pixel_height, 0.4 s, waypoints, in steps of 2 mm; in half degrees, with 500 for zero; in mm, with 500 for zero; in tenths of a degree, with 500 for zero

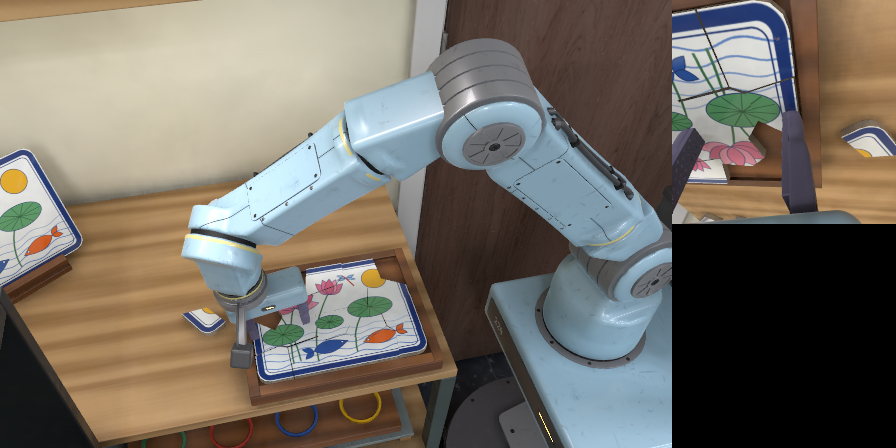R -113 742 503, 10 99 3, -95 11 -28, 62. Base. Camera 1648, 0 73 69, 100 1 0

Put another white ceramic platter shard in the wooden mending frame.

R300248457497474504501 B500500500
